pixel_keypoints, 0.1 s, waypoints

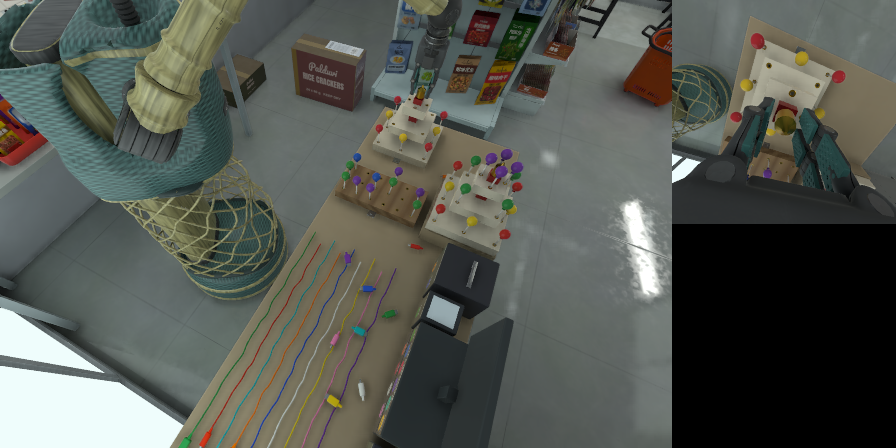R 276 -440 1023, -2 51 86, 93 33 -18, 36. Base. Camera 1704, 2 -51 -86

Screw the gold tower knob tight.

R594241499576296492593295506 B500500499
